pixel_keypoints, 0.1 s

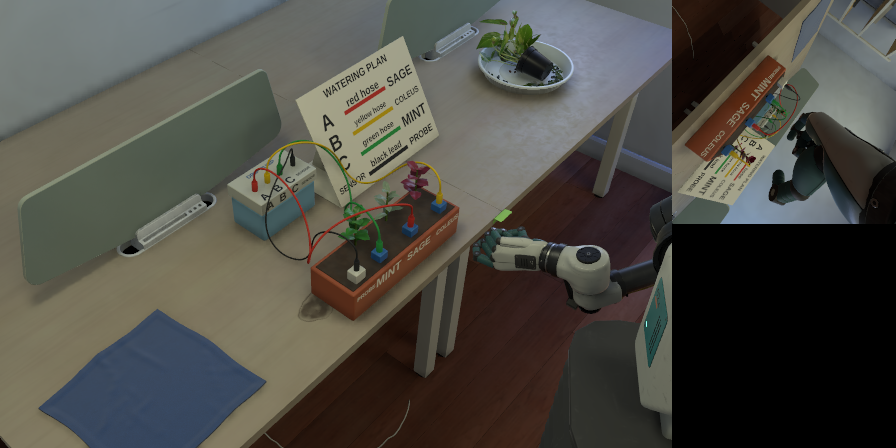R 326 24 1577, -25 -53 81, -95 31 -9, 32, tips 16 14 108, 15 79 109, 7 44 74, -10 40 66, -22 39 59. Base. Camera 1296, 0 -74 -68

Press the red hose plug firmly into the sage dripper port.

R682566499669509499644523499t500500500i500500500m500500500r500500500l500500500 B500500500
